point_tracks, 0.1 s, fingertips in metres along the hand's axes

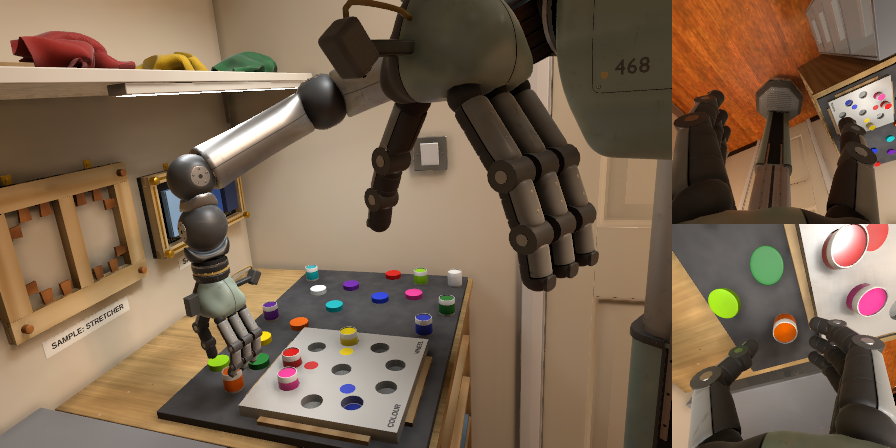R -190 227 801, 10 96 26, 82 7 -57, 59, tips 0 -39 145, 23 37 146, 0 37 147, -23 37 146. L 80 3 313, 10 96 27, -60 -16 79, 126, tips 0 76 145, 23 -74 147, 0 -74 147, -23 -74 147. Base. Camera 1357, -9 -96 -27
0: (214.0, 290.4, 0.770)
1: (210.6, 349.0, 0.824)
2: (241.6, 359.7, 0.778)
3 thumb: (0.000, -0.039, 0.145)
4 index: (0.023, 0.037, 0.146)
5 middle: (0.000, 0.037, 0.147)
6 ring: (-0.023, 0.037, 0.146)
10: (446.5, 38.2, 0.281)
11: (379.8, 211.9, 0.371)
12: (557.6, 248.4, 0.256)
13 thumb: (0.000, 0.076, 0.145)
14 index: (0.023, -0.074, 0.147)
15 middle: (0.000, -0.074, 0.147)
16 ring: (-0.023, -0.074, 0.147)
base: (0.000, 0.000, 0.000)

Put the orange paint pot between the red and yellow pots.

0: (214.8, 291.6, 0.770)
1: (210.9, 350.1, 0.824)
2: (242.1, 360.9, 0.779)
3 thumb: (0.000, -0.040, 0.144)
4 index: (0.023, 0.037, 0.147)
6 ring: (-0.023, 0.037, 0.147)
10: (447.4, 37.6, 0.282)
11: (380.3, 211.2, 0.371)
12: (558.0, 247.6, 0.256)
